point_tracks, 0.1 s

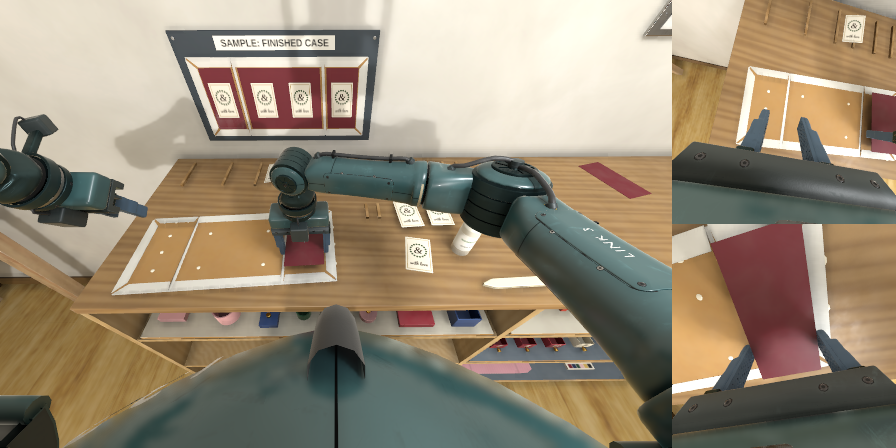R -71 52 562, -1 66 75, 100 -4 5, 85. L -374 -24 444, 0 20 98, 100 0 0, 40. Base. Head 0 48. Camera 488, 0 -67 -74
0: (297.9, 208.8, 0.471)
1: (279.8, 247.3, 0.559)
2: (326.9, 245.2, 0.564)
10: (48.6, 186.9, 0.326)
11: (141.4, 209.7, 0.444)
12: (107.2, 209.6, 0.443)
base: (0.000, 0.000, 0.000)
head: (0.001, 0.837)

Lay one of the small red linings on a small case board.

0: (300.4, 213.7, 0.474)
1: (281.9, 249.3, 0.565)
2: (328.1, 247.0, 0.571)
10: (48.7, 186.8, 0.326)
11: (141.4, 209.7, 0.444)
12: (107.3, 209.6, 0.443)
head: (-0.001, 0.837)
